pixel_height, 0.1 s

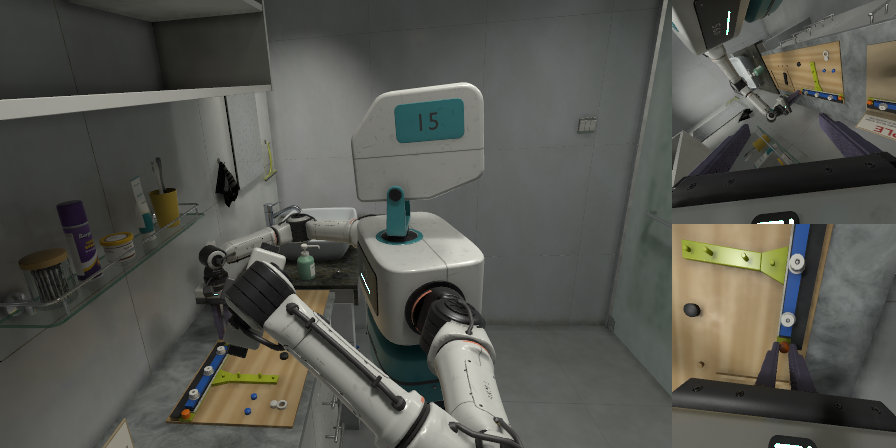R -384 708 1072, 0 100 0, -99 0 12, 18. L -169 342 617, -28 48 83, -32 77 -55, 128. Base. Camera 765, -2 33 94, 100 7 0

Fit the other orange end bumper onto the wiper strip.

R226334054499499500491 L250299423 B500500500
